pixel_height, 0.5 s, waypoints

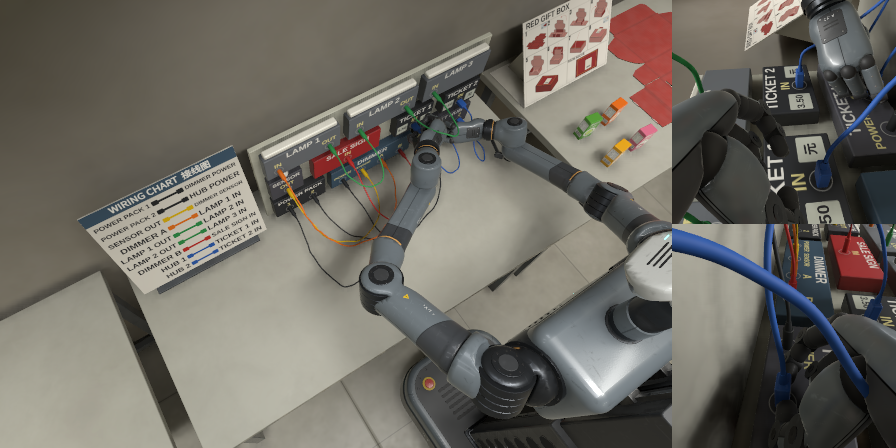R 347 1236 928, -50 52 69, -86 -23 -45, 3, tips 16 35 107, 25 63 108, 6 45 64, -14 43 57. L 240 1089 820, -38 55 74, -79 22 -57, 15, tips 18 -25 108, 26 -68 109, 6 -44 75, -13 -40 67. Base. Camera 1279, 0 90 43, 100 0 0

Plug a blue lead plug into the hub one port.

R440126044500500500497t505522487i498479487m500500500r500500500 L418127188500500500501t500500500i500500500m500500500r500500500 B500500500
